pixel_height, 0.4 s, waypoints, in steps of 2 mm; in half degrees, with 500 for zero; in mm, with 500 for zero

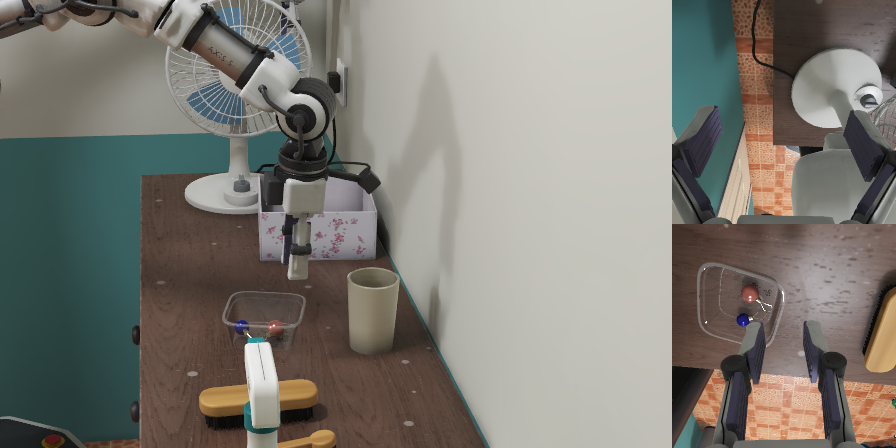R -44 603 1395, -7 100 7, 24 8 -97, 32. L -82 476 2194, 0 100 0, 16 0 -99, 96. Camera 1551, 1 37 93, 100 -2 0

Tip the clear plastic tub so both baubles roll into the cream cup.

R292291451519448504500 L289041537500500500500
